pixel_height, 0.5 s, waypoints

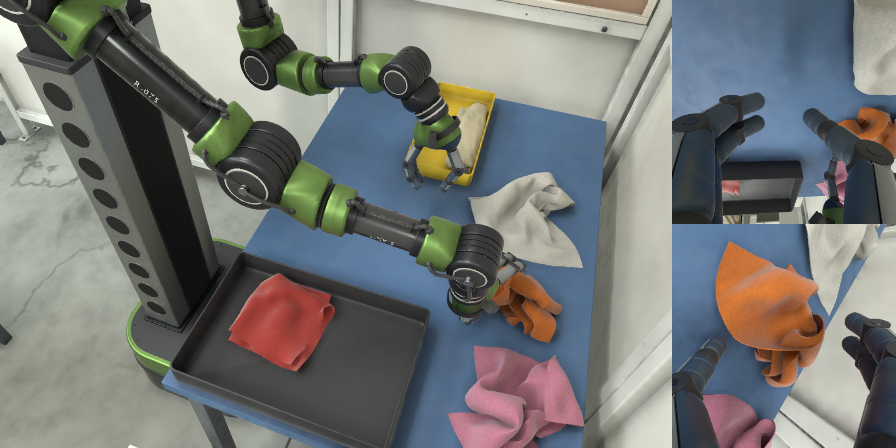R 293 828 556, 56 67 48, 51 -74 44, 108, tips 0 -63 146, 12 62 147, -12 62 147. L 195 776 787, 1 98 -19, 92 -8 -37, 34, tips 0 26 146, 12 -25 146, -12 -25 146. Base. Camera 892, 0 75 66, 100 0 0

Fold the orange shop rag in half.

R501280060500510499501t500500500i500500500m500500500 L431181117500500500501t500500500i500499500m500500500 B500500500
